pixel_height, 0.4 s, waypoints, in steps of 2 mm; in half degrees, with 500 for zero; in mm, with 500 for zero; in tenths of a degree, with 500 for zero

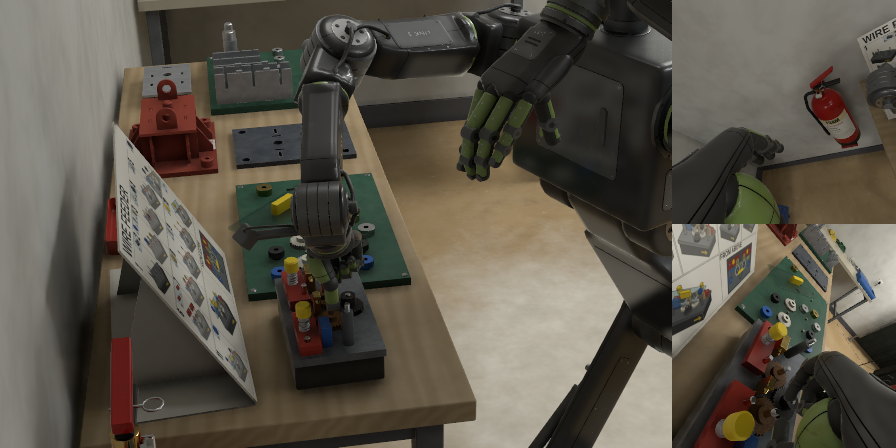R -37 808 1283, 15 99 0, -7 1 100, 9, tips 18 30 105, 18 65 106, 6 43 73, -10 40 65, -22 39 59. L 169 488 1066, 0 100 0, 85 0 53, 96, tips 15 12 123, 21 -106 124, 4 -106 125, -13 -107 122, -28 -104 102. Base. Camera 1766, -2 47 88, 100 4 0

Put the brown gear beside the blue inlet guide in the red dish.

R332302476500500500505t500496502i499504501m500500501r500500501l501500500 L510148639500500500500 B500500500
